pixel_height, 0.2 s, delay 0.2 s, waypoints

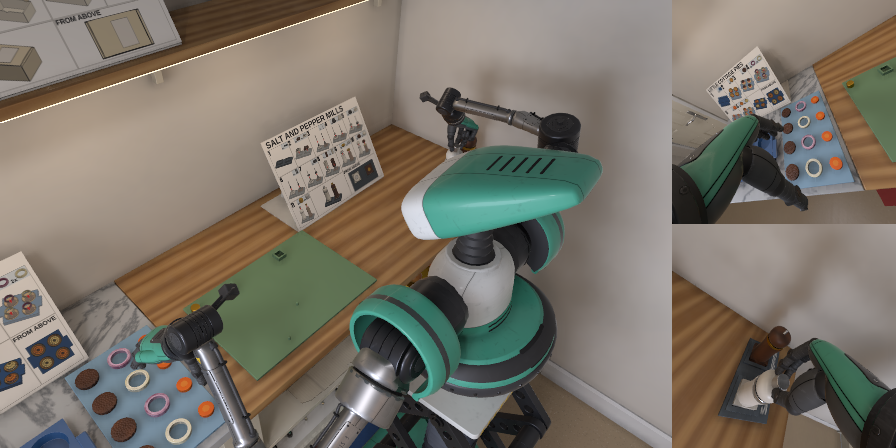R 391 852 1378, 0 100 -1, 75 0 66, 18, tips 15 29 124, 24 61 126, 6 63 126, -10 42 58, -22 41 53. L -295 798 520, 0 100 0, 88 0 -47, 96, tips 15 12 123, 21 -106 124, 4 -106 125, -13 -107 122, -28 -104 102. Base. Camera 1037, 0 65 76, 100 0 0

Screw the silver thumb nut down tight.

R455144187500499500501t500499500i500501500m500500500r500500501l501500500 L175365240500500499500 B500499500
